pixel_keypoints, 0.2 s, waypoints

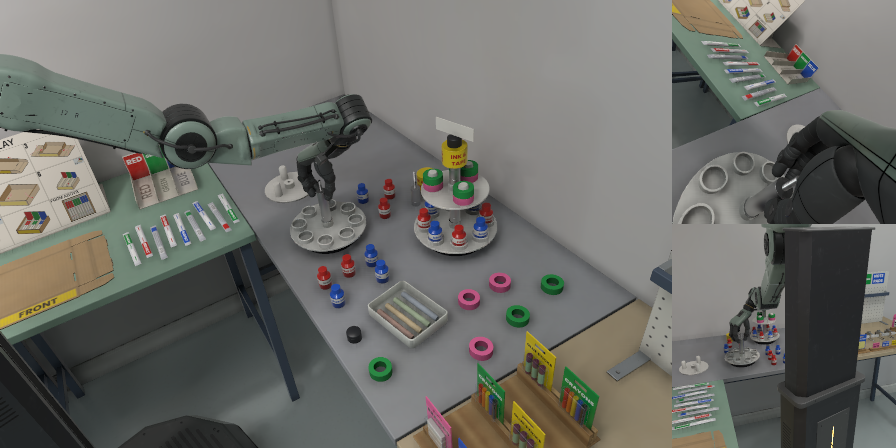R -37 -81 1326, 14 77 62, -73 -34 59, 26, tips 20 33 149, 30 78 150, 8 78 150, -13 48 80. Base. Camera 893, -14 -77 -62

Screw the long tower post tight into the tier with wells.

R476388500490453502479447499t500502500i500498500m500498500r499500500 B500500500
